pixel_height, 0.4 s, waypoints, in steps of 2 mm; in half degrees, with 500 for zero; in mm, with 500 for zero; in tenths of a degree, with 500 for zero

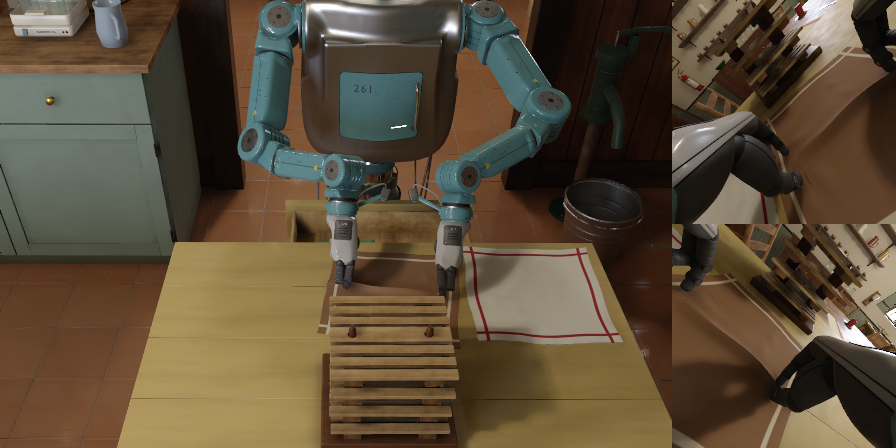R 24 964 1025, 0 100 0, -9 0 -100, 0, tips 15 36 124, 16 58 125, 6 43 73. L 216 961 1006, 0 100 0, 9 0 100, 18, tips 15 -24 124, 15 -70 125, 6 -44 74. Base. Camera 1779, 0 62 78, 100 0 0

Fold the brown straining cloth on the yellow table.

R346280407t500500500i500500500m500500499 L441286408500500500499t500500500i500500500m500499499
